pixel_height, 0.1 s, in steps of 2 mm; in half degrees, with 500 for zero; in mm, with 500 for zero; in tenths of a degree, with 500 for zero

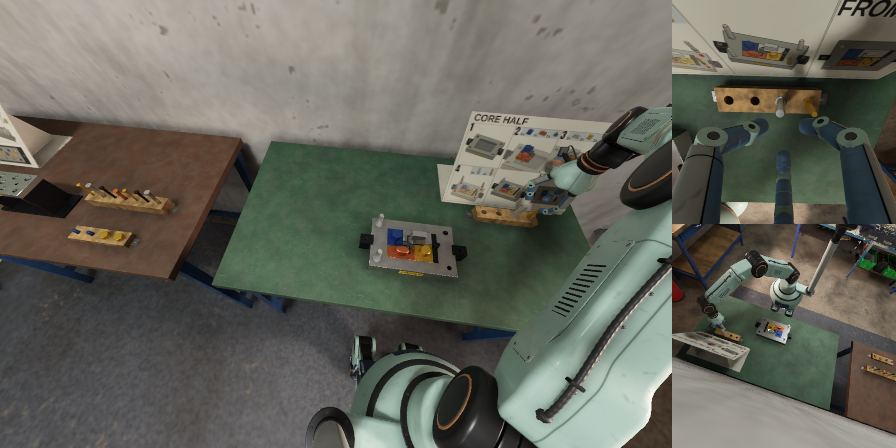R 620 556 396, 0 100 1, 80 1 -60, 41, tips 0 -29 146, 24 14 146, -25 14 146. Base. Camera 1506, 0 87 50, 100 0 0

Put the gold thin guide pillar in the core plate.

R549202469500502499501t500500500i501501500m500500500 B500500500
